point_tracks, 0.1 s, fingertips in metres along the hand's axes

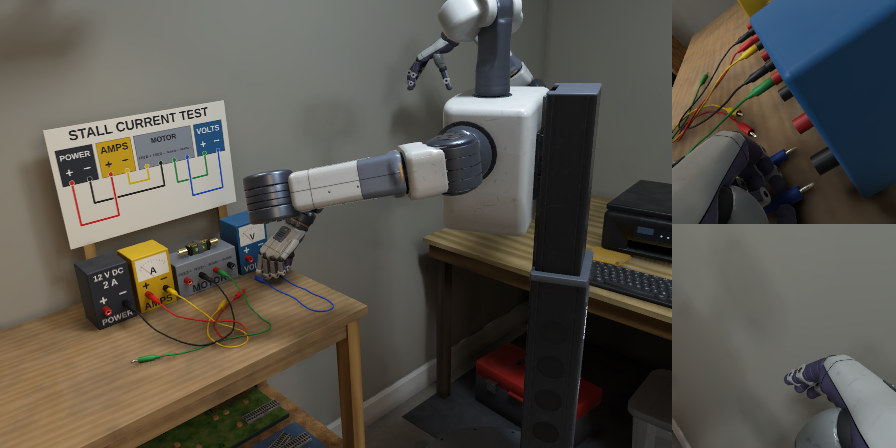R 275 -406 1735, 6 94 35, -90 -11 43, 96, tips 15 -12 123, 21 106 124, 4 106 125, -13 107 122, -28 104 102. L -147 133 1441, -1 91 42, 73 -28 62, 2, tips 18 -34 106, 18 -57 108, 6 -43 74, -10 -40 66, -22 -39 59. Base. Camera 614, -6 -94 -35
0: (428.4, 42.6, 1.693)
1: (447.8, 85.2, 1.710)
2: (409.7, 85.0, 1.760)
3 thumb: (0.015, -0.012, 0.123)
4 index: (0.021, 0.106, 0.124)
5 middle: (0.004, 0.106, 0.125)
6 ring: (-0.013, 0.107, 0.122)
7 little: (-0.028, 0.104, 0.102)
10: (273.1, 233.0, 1.391)
11: (278.3, 275.8, 1.447)
12: (271.3, 278.7, 1.434)
13 thumb: (0.018, -0.034, 0.106)
14 index: (0.018, -0.057, 0.108)
15 middle: (0.006, -0.043, 0.074)
16 ring: (-0.010, -0.040, 0.066)
17 little: (-0.022, -0.039, 0.059)
base: (0.000, 0.000, 0.000)

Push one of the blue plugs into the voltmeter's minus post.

0: (428.0, 42.7, 1.694)
1: (447.4, 85.2, 1.711)
2: (409.4, 85.1, 1.761)
10: (273.0, 233.4, 1.391)
11: (278.2, 276.2, 1.447)
12: (271.6, 279.0, 1.435)
13 thumb: (0.019, -0.040, 0.102)
14 index: (0.019, -0.051, 0.104)
15 middle: (0.006, -0.043, 0.073)
16 ring: (-0.010, -0.040, 0.065)
17 little: (-0.021, -0.039, 0.059)
